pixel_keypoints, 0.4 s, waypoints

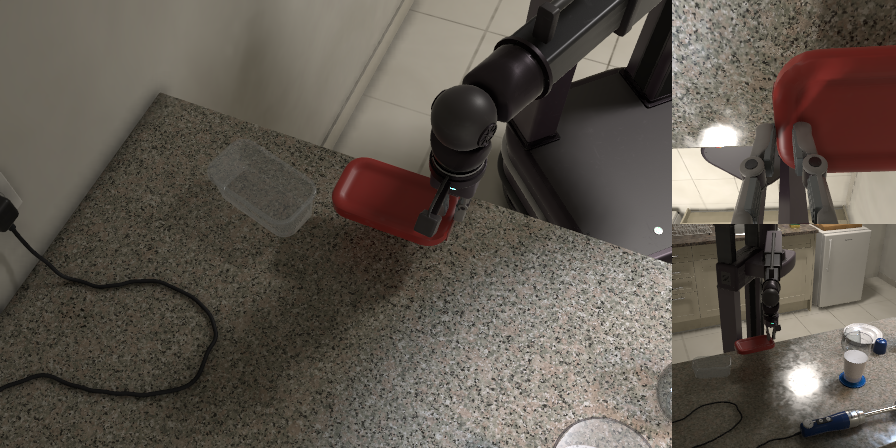R 155 -19 1034, 6 51 86, -91 -32 26, 11. Camera 983, -5 -51 -86

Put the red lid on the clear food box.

R621394493624478494605469493
